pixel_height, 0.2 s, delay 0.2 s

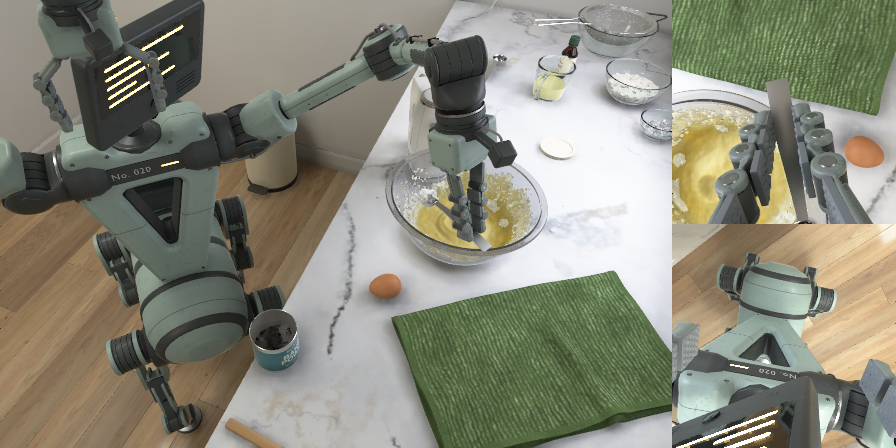R -317 416 604, 0 100 0, -92 0 -39, 116. L 202 535 506, 23 95 -23, -77 3 -63, 15. Camera 720, 0 73 69, 100 0 0

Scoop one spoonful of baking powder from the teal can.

R115117304500500500500 L513191197502491482485
